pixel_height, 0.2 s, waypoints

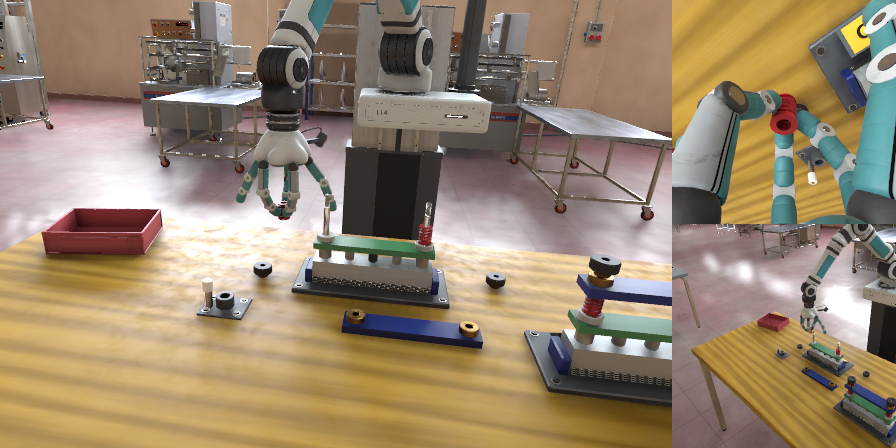R -88 297 832, 1 100 0, -13 0 -99, 18, tips 0 -18 146, 90 -29 145, 10 14 146, -9 13 147, -94 -30 144. Camera 411, 2 37 93, 100 -4 0

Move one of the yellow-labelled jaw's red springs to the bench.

R278228064499500501485t500510494i500500500m495494496r505494496l500500499
